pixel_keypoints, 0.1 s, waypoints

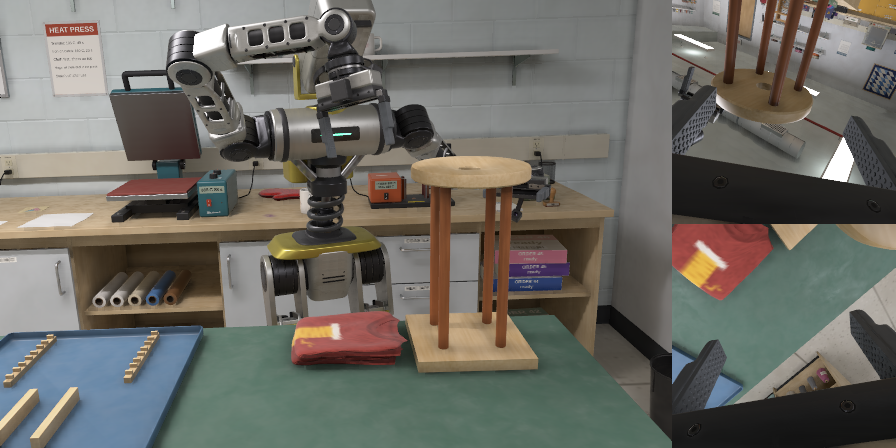R 42 -141 1079, 19 98 5, 87 -14 -47, 105. L 399 -66 1367, -48 23 -85, 88 10 -47, 108. Base. Camera 553, -3 -97 -25

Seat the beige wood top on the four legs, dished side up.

R509282498491391498553370498 L686441500703458500646452500 B500500500
